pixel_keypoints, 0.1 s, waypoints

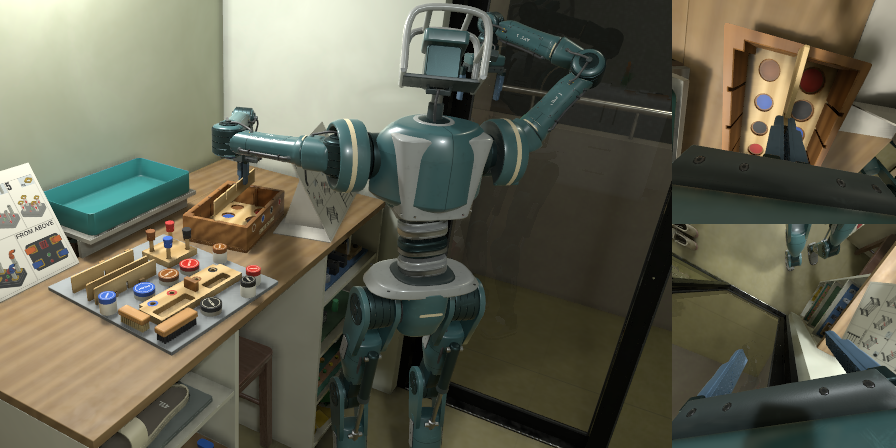R 426 -385 1800, -7 90 43, -97 5 -26, 110. L -301 -142 1945, -7 90 43, 96 18 -22, 4. Base. Camera 869, 7 -90 -43

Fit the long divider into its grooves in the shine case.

R647247500 L409384505410438503406437502 B500500500
